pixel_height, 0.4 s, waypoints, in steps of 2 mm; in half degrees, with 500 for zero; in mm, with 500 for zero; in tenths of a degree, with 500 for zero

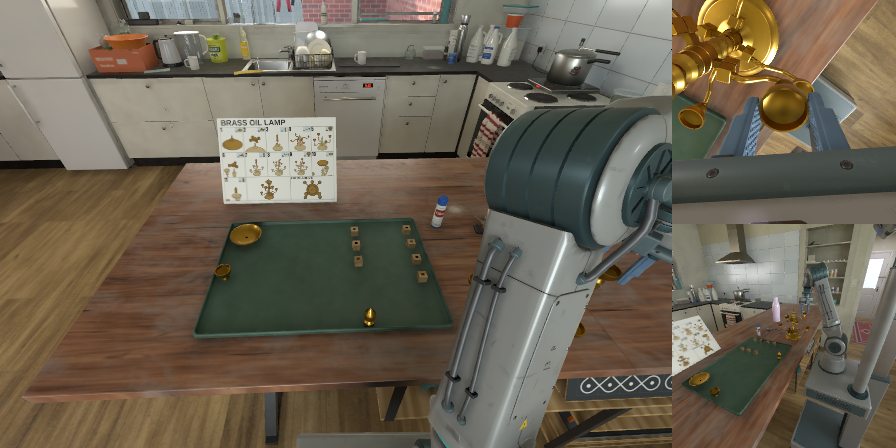R 496 408 355, -2 100 4, 66 4 -75, 40. Base. Camera 1542, 0 65 76, 100 0 0

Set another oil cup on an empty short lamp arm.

R604271562500500500490 B500500500
